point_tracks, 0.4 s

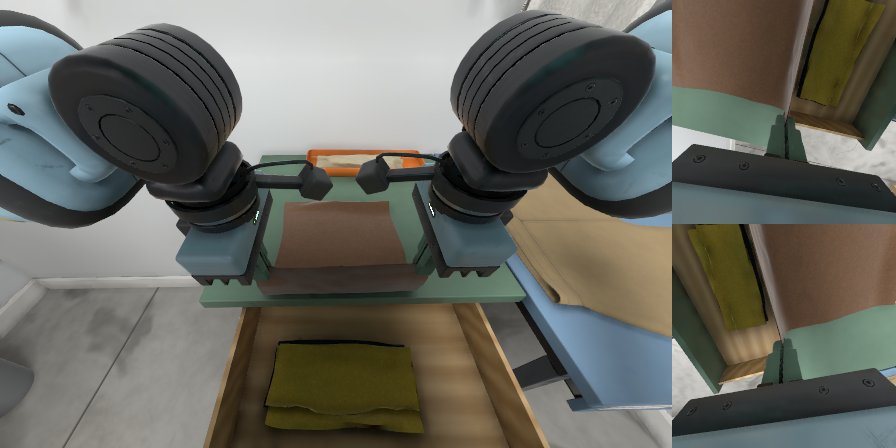R 117 53 298, 0 63 78, -2 -78 63, 2. L -100 60 298, 1 63 78, -1 78 -63, 2. Base. Head 0 45. Camera 1155, 0 -71 -71
0: (462.3, 197.9, 0.205)
1: (425.1, 270.2, 0.291)
2: (420.7, 255.5, 0.305)
10: (224.6, 206.1, 0.205)
11: (258.3, 275.9, 0.291)
12: (261.9, 261.0, 0.305)
base: (0.000, 0.000, 0.000)
head: (-0.002, 0.786)

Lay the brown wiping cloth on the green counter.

0: (448.3, 176.5, 0.228)
1: (419.8, 255.3, 0.306)
2: (415.8, 243.8, 0.321)
10: (235.5, 184.0, 0.227)
11: (262.1, 260.4, 0.306)
12: (265.3, 248.8, 0.320)
head: (-0.003, 0.783)
